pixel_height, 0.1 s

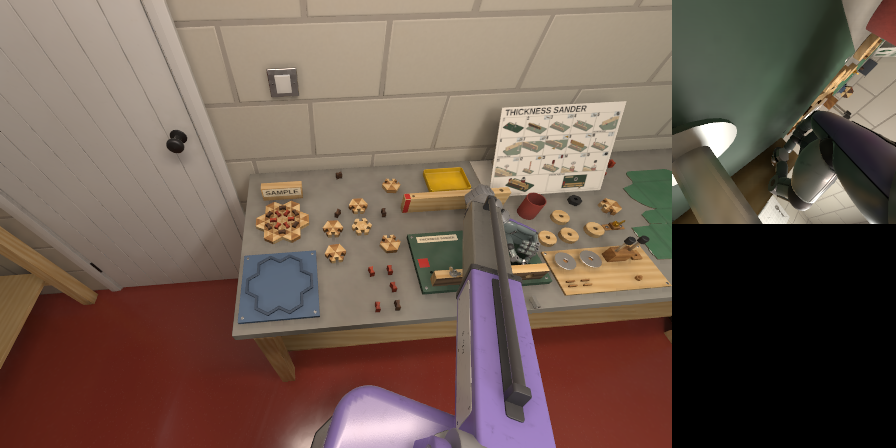R 549 785 450, 11 19 -98, 92 36 17, 1, tips 18 32 104, 18 62 104, 7 33 76, -8 29 69, -17 30 62. Base. Camera 831, 0 80 60, 100 0 0

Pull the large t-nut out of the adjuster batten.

R525263046497502500499t499501499i500497499m500500501r500500499l501500501 B500500500
